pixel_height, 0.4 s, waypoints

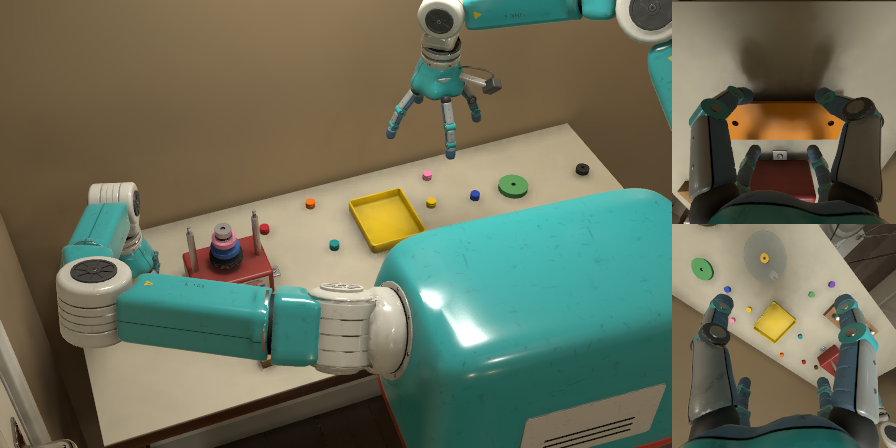R 155 925 1142, 0 100 0, -96 0 -28, 126, tips 0 -73 123, 72 0 123, 0 72 123, -72 0 123. L -347 1196 1018, 1 100 0, -91 1 42, 88, tips 0 51 123, 50 0 123, 0 -50 123, -51 0 123. Base. Camera 1230, 0 71 70, 100 0 0

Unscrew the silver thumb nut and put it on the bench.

R433123305 L133270089501558501474t500488500i486500500m500514500r514500500 B500500500
